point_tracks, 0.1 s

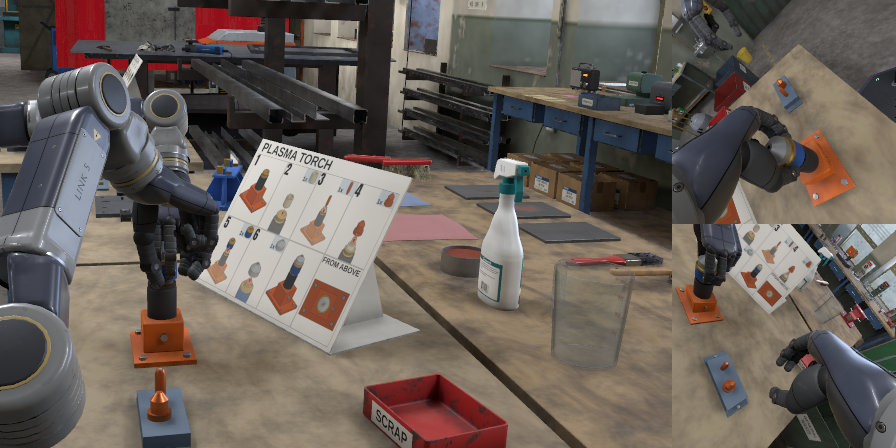R -187 54 1005, -2 96 28, 64 -20 74, 31, tips 15 24 124, 24 70 125, 6 70 125, -10 40 66, -21 39 60. L -260 63 1307, -4 96 26, -24 -26 93, 35, tips 16 -21 124, 23 -71 125, 5 -71 125, -9 -40 60, -21 -39 55. Base. Camera 527, 4 -97 -25
0: (168.3, 167.7, 0.971)
1: (154.7, 275.6, 0.986)
2: (189.1, 264.8, 1.024)
3: (0.015, 0.024, 0.124)
4: (0.024, 0.070, 0.125)
5: (0.006, 0.070, 0.125)
6: (-0.010, 0.040, 0.066)
7: (-0.021, 0.039, 0.060)
10: (160.0, 186.6, 1.276)
11: (159.6, 259.6, 1.332)
12: (161.8, 270.9, 1.281)
13: (0.016, -0.021, 0.124)
14: (0.023, -0.071, 0.125)
15: (0.005, -0.071, 0.125)
16: (-0.009, -0.040, 0.060)
17: (-0.021, -0.039, 0.055)
base: (0.000, 0.000, 0.000)

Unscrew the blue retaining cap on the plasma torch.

0: (168.1, 167.6, 0.972)
1: (154.6, 275.4, 0.987)
2: (189.0, 264.7, 1.024)
3: (0.015, 0.024, 0.125)
5: (0.006, 0.070, 0.126)
6: (-0.010, 0.041, 0.066)
10: (160.2, 186.2, 1.277)
11: (153.9, 261.5, 1.322)
12: (167.4, 268.3, 1.292)
13: (0.019, -0.061, 0.108)
14: (0.021, -0.049, 0.118)
15: (0.005, -0.050, 0.117)
16: (-0.010, -0.041, 0.058)
17: (-0.021, -0.039, 0.054)
